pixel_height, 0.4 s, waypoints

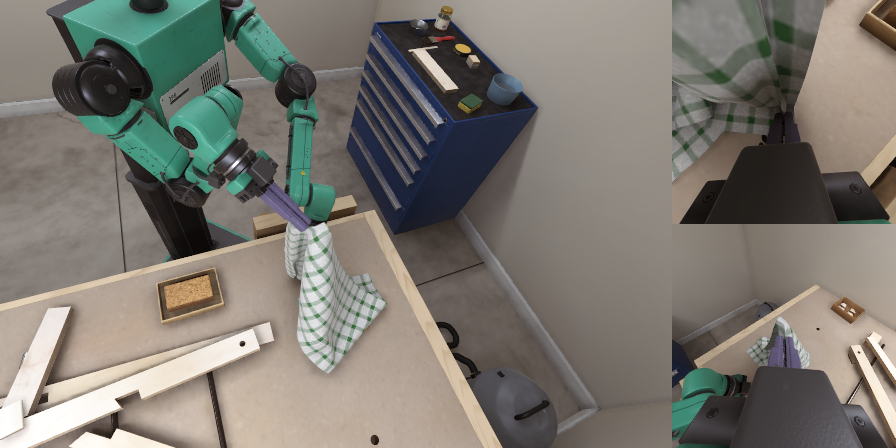R 11 514 343, 75 57 -34, -42 2 -91, 2. L 20 878 420, -16 84 -51, -95 1 32, 2. Camera 897, 12 82 55, 99 -14 0

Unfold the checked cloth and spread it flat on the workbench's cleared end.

R298219391515522489498 L310262059491492494498
